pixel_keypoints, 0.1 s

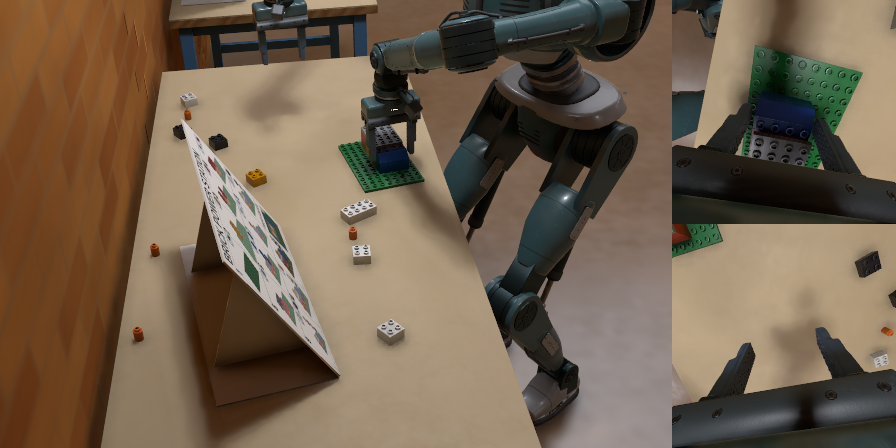R -115 -367 1931, 4 82 57, -96 18 -19, 71. L 114 -151 1821, 5 82 57, -96 20 -20, 71. Base. Camera 977, -4 -82 -58

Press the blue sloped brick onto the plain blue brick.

R442169500 L553305497531390497576377497 B500500500
